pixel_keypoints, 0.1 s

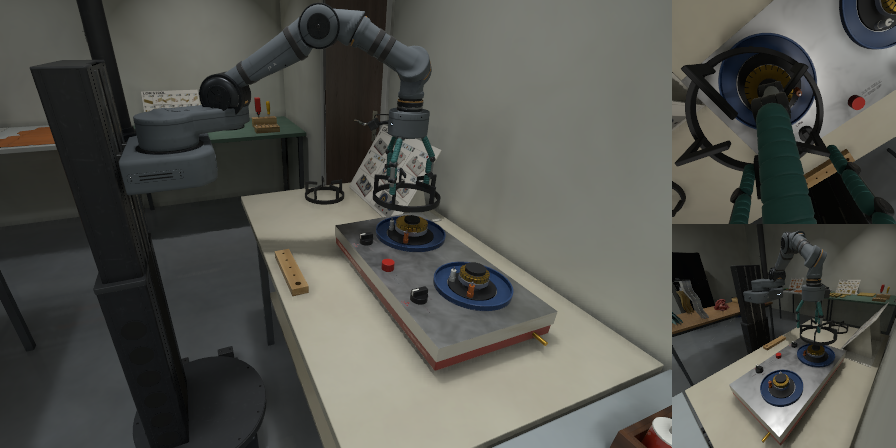R 180 -105 1004, -1 90 44, 46 40 -80, 111. Base. Camera 588, 1 -89 -45

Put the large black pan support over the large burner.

R575398495558451492585475499 B500500500
